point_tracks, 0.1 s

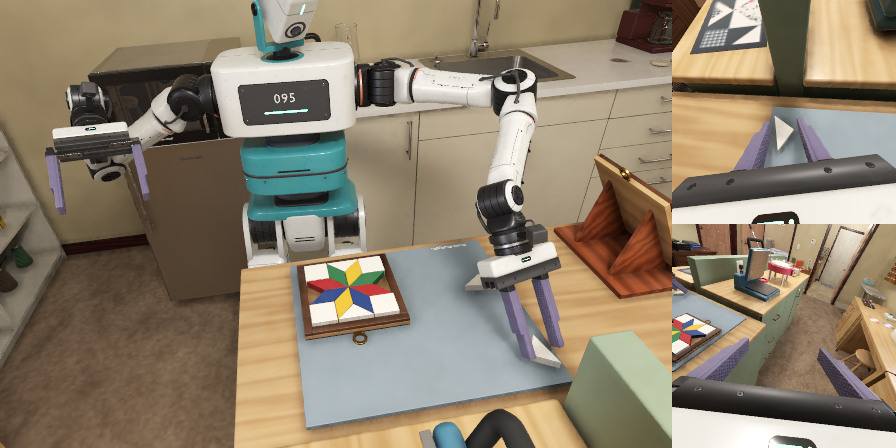R -421 -46 809, 38 82 -44, -90 20 -39, 128. L 352 207 761, 27 96 -3, -93 25 -27, 48. Base. Camera 669, -6 -82 -57
0: (94.5, 148.6, 0.862)
1: (146.8, 190.6, 0.838)
2: (57.0, 205.2, 0.780)
10: (521.0, 276.3, 0.764)
11: (524.4, 350.7, 0.752)
12: (556.7, 337.6, 0.770)
base: (0.000, 0.000, 0.000)

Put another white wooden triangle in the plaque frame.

0: (94.4, 148.6, 0.862)
1: (146.8, 190.6, 0.838)
2: (57.0, 205.1, 0.780)
10: (520.5, 278.5, 0.767)
11: (523.9, 352.6, 0.755)
12: (556.1, 339.6, 0.773)
